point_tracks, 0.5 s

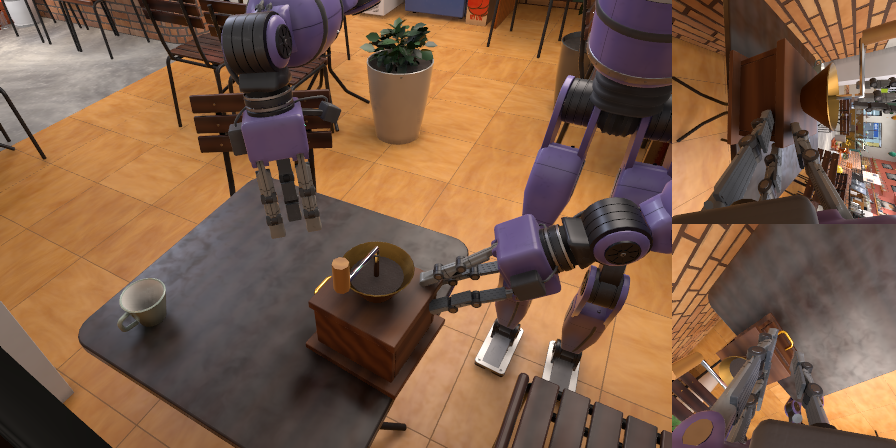R -64 -14 715, 14 84 52, -13 -50 85, 30. L 155 92 726, -81 33 49, -56 -68 -47, 22. Camera 1401, -5 -75 -66
0: (276.7, 139.1, 0.653)
1: (293.5, 222.1, 0.693)
2: (291.8, 205.8, 0.736)
10: (514.7, 260.1, 0.667)
11: (430.3, 274.4, 0.716)
12: (443.0, 291.4, 0.736)

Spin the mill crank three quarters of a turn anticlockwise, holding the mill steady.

0: (289.0, 105.2, 0.581)
1: (289.8, 200.5, 0.625)
2: (311.1, 184.6, 0.660)
10: (513.7, 260.2, 0.666)
11: (431.5, 277.6, 0.719)
12: (440.4, 289.2, 0.732)
